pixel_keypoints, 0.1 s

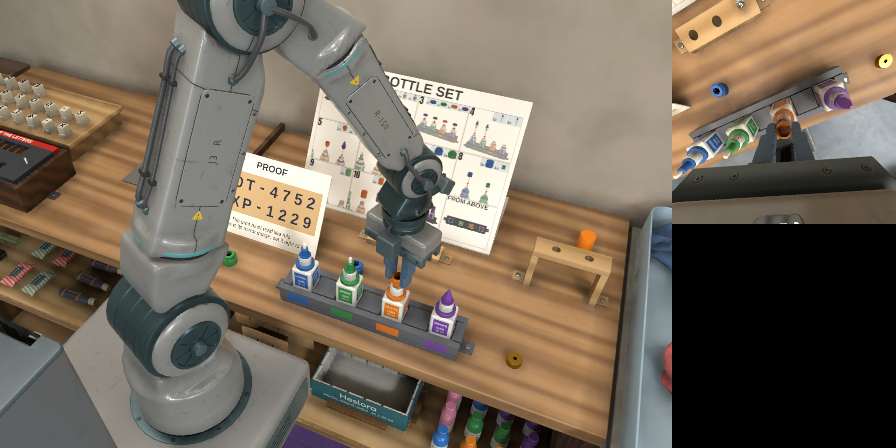R 102 83 946, 1 72 69, 73 47 -50, 19. Base. Camera 832, 0 -73 -68

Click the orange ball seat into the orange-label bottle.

R565502508553572506568589509
